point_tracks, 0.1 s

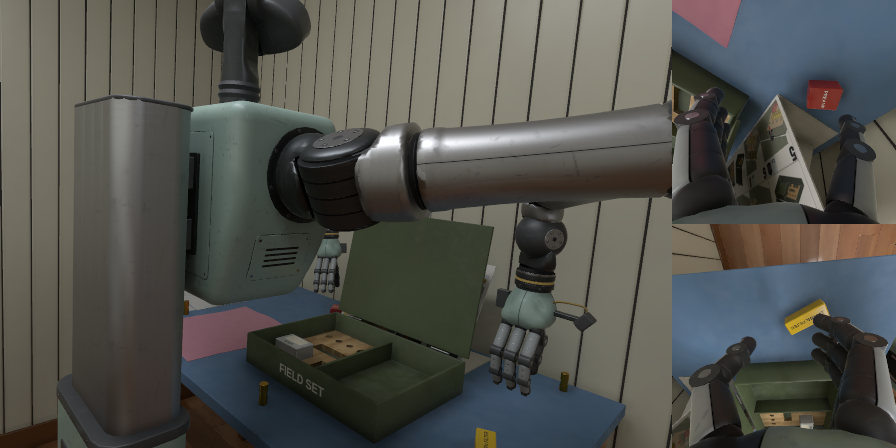R 314 250 728, -7 99 12, -72 3 -69, 66, tips 0 -43 145, 23 41 147, 0 41 147, -23 41 147. L -17 192 1366, 1 100 -3, 27 3 96, 126, tips 0 76 145, 23 -74 147, 0 -74 147, -23 -74 147. Base. Camera 1266, 7 -99 -11
0: (530.6, 302.4, 0.713)
1: (531.6, 364.7, 0.757)
2: (510.2, 378.4, 0.698)
3: (0.000, -0.043, 0.145)
4: (0.023, 0.041, 0.147)
5: (0.000, 0.041, 0.147)
6: (-0.023, 0.041, 0.147)
10: (329.0, 245.9, 1.370)
11: (335.7, 281.5, 1.436)
12: (322.6, 286.4, 1.295)
13: (0.000, 0.076, 0.145)
14: (0.023, -0.074, 0.147)
15: (0.000, -0.074, 0.147)
16: (-0.023, -0.074, 0.147)
base: (0.000, 0.000, 0.000)

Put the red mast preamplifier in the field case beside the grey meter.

0: (530.4, 302.1, 0.713)
1: (531.5, 364.4, 0.757)
2: (510.1, 378.2, 0.698)
10: (332.6, 240.8, 1.376)
11: (336.6, 274.6, 1.453)
12: (325.7, 282.1, 1.310)
